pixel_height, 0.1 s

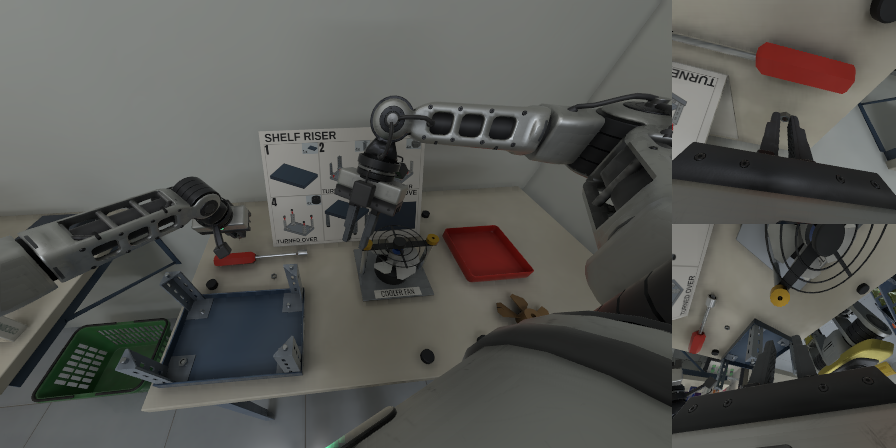R 38 324 278, -23 91 -36, 85 0 -53, 24. L -262 448 402, -5 91 41, -99 0 -12, 12. Base. Head -26 46. Camera 498, 0 72 70, 100 0 0

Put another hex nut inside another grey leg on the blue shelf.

R355237174 L230242065498486500488 B500500500 E499499
